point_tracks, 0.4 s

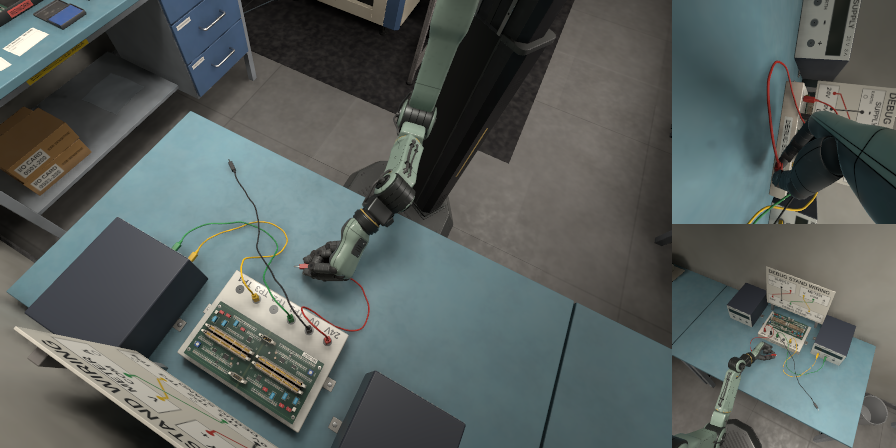R -63 99 808, -86 21 47, -2 90 -43, 0, tips 19 43 149, 21 70 151, 8 53 78, -13 50 70. Base. Camera 816, 4 -44 -90
0: (353.2, 256.7, 0.751)
1: (309.0, 260.7, 0.812)
2: (308.5, 268.7, 0.804)
3: (0.019, 0.043, 0.149)
4: (0.021, 0.070, 0.151)
5: (0.008, 0.053, 0.078)
6: (-0.013, 0.050, 0.070)
base: (0.000, 0.000, 0.000)

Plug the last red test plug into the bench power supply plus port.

0: (354.5, 256.4, 0.748)
1: (310.0, 260.4, 0.809)
2: (309.5, 268.4, 0.801)
3: (0.020, 0.049, 0.147)
4: (0.023, 0.061, 0.149)
5: (0.008, 0.053, 0.077)
6: (-0.013, 0.051, 0.070)
